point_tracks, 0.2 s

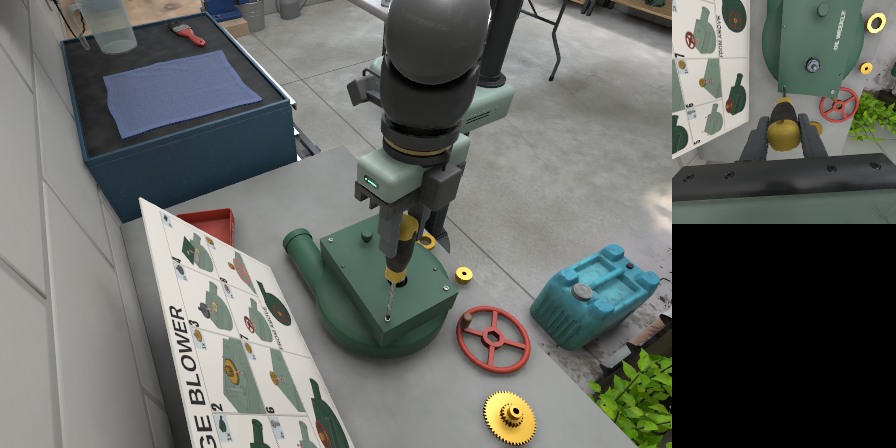R 76 15 443, 0 72 69, 78 -44 45, 32. Camera 629, -2 -67 -74
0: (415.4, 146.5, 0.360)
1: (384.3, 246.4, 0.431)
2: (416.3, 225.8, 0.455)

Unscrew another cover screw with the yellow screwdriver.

0: (414.2, 149.2, 0.362)
1: (395.0, 250.1, 0.431)
2: (405.4, 225.7, 0.459)
